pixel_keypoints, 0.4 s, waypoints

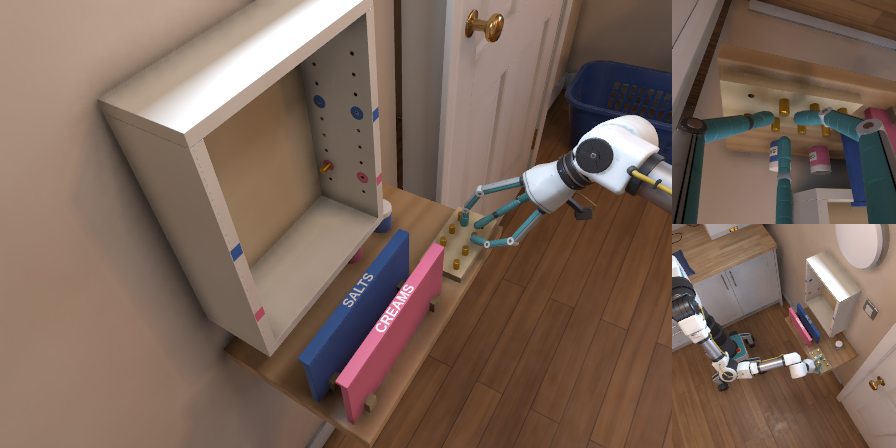R 256 7 944, -53 42 74, -68 32 -66, 25, tips 0 -19 200, 16 10 200, -16 9 200. Base. Camera 759, -10 -69 -72

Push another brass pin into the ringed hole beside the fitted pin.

R687470511642506512629518509t500500500i500500500m499500500 B500500500
